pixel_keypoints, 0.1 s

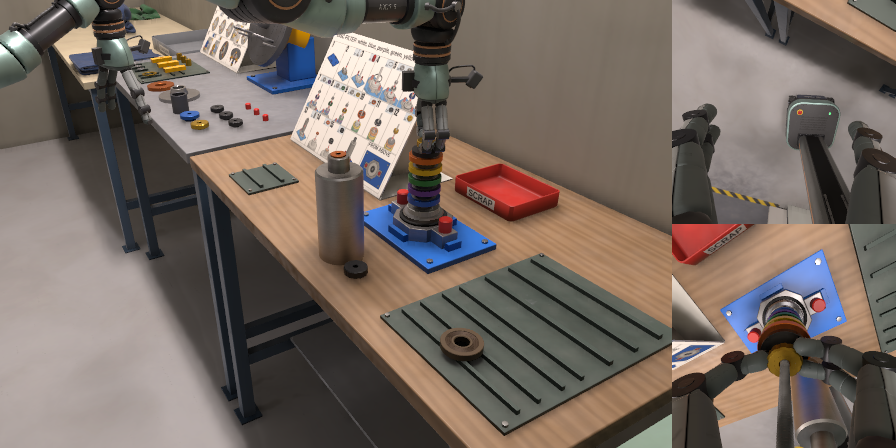R 156 -131 1025, 3 88 48, 8 48 -88, 22, tips 0 -21 129, 12 17 130, -12 19 131. L -434 -235 1233, 3 88 48, 76 29 -58, 126, tips 0 75 145, 12 -74 147, -12 -74 147. Base. Camera 550, -3 -88 -48

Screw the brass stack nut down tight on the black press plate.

R592281500586377502592393498t500498500i500502500m500502500 L278241500311339500271320500
